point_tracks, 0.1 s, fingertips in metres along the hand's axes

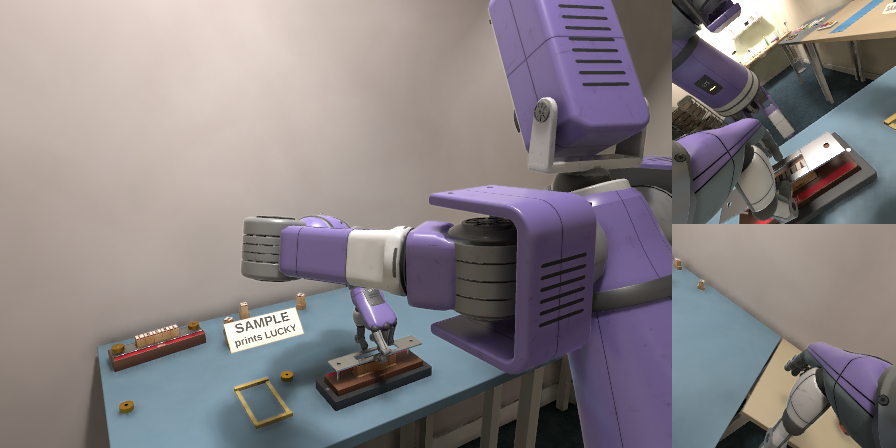R 462 61 1150, 1 96 27, -49 -23 84, 96, tips 15 -12 123, 21 106 124, 4 106 125, -13 107 122. L 69 260 920, 2 96 27, -49 -23 84, 19, tips 15 -23 107, 17 -69 108, 6 -45 63, -10 -44 56. Base. Camera 561, -1 -96 -27
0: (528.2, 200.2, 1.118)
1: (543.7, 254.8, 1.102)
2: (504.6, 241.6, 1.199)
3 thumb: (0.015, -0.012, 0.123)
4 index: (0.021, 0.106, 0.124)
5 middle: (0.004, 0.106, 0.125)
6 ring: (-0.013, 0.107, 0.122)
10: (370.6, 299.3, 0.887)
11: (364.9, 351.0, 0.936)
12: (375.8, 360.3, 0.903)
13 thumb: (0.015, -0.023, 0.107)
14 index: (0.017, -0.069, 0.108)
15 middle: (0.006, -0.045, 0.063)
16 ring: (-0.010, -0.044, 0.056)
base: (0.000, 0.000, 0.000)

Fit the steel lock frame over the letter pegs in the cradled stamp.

0: (528.1, 200.2, 1.118)
1: (543.7, 254.8, 1.101)
2: (504.6, 241.7, 1.199)
10: (370.9, 299.2, 0.888)
11: (366.4, 352.9, 0.929)
12: (373.1, 358.6, 0.909)
13 thumb: (0.016, -0.035, 0.102)
14 index: (0.019, -0.056, 0.103)
